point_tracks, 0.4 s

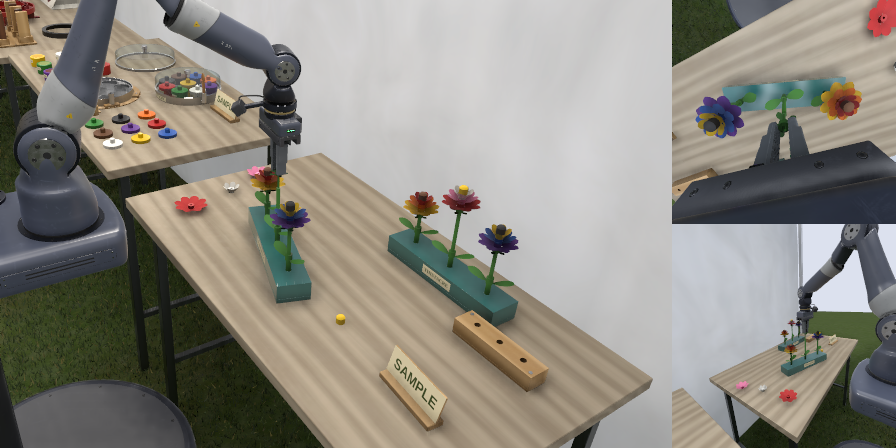R -123 -123 1440, -6 86 51, -48 -48 74, 15. Base. Camera 876, 6 -86 -51
0: (278.6, 113.4, 1.379)
1: (280.9, 169.3, 1.428)
2: (274.2, 162.5, 1.453)
base: (0.000, 0.000, 0.000)

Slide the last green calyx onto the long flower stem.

0: (278.5, 127.1, 1.394)
1: (280.5, 181.7, 1.443)
2: (274.4, 175.3, 1.467)
